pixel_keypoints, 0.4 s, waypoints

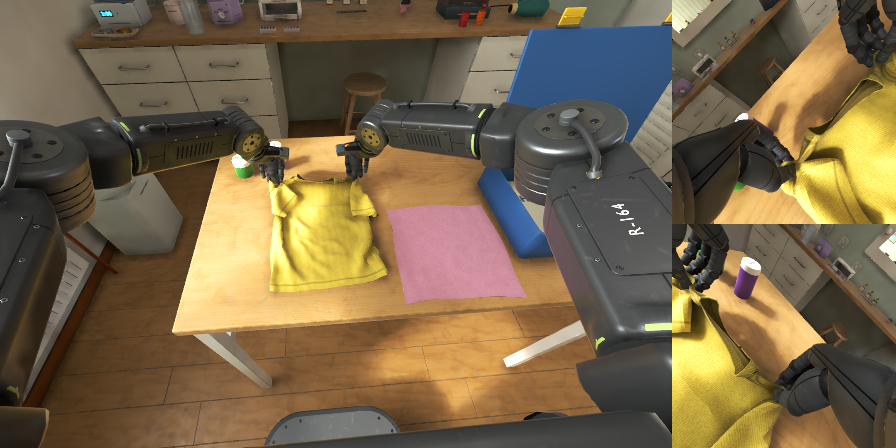R 43 -121 716, -1 73 68, -28 -66 70, 0, tips 13 37 102, 17 48 105, 3 46 104, -10 42 102, -23 44 92. L -147 -109 707, 3 73 69, -13 68 -72, 0, tips 14 -36 103, 18 -48 106, 4 -46 105, -11 -42 102, -23 -43 92. Base. Camera 540, 0 -62 -79

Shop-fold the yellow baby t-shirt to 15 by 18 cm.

R517364547516431543513425542t501511496i500490496m500496498r500500500l500500500 L434371549442437544444431543t500488495i499511496m500503499r500500500l500499500 B500500500
